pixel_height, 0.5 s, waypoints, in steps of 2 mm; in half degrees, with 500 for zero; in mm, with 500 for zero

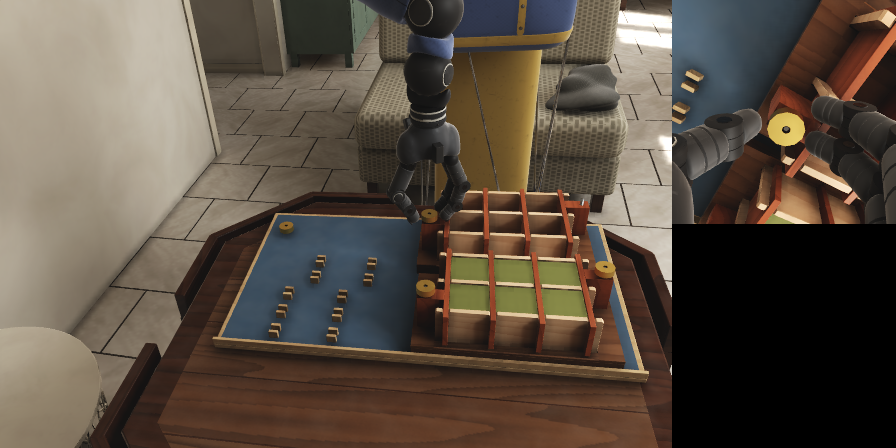R 118 622 931, 0 100 0, 96 0 28, 36, tips 0 -29 176, 15 30 178, -15 29 178. Camera 1493, -5 57 82, 100 8 0

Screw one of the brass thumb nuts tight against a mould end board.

R427208435500455500498t500500500i500497500m500500500
